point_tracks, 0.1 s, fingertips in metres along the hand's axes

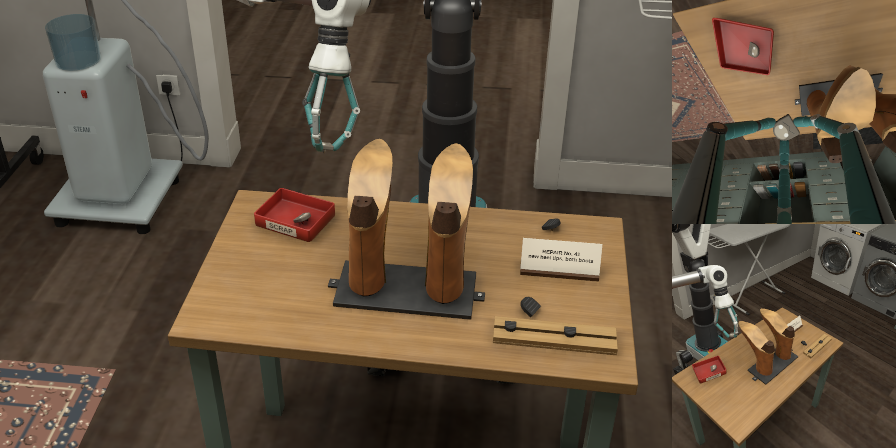R -26 -162 1875, -9 96 27, 65 27 -72, 30, tips 0 -21 199, 20 11 200, -18 11 199. Base. Camera 1244, -4 -81 -59
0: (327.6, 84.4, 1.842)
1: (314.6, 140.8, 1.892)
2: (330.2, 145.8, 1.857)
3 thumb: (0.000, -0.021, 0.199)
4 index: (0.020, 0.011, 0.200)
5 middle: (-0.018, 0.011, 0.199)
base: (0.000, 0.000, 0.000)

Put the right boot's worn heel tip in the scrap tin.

0: (314.8, 101.9, 1.903)
1: (300.6, 152.6, 1.964)
2: (307.8, 158.9, 1.936)
3 thumb: (0.000, -0.010, 0.196)
4 index: (0.003, 0.000, 0.193)
5 middle: (-0.005, 0.002, 0.194)
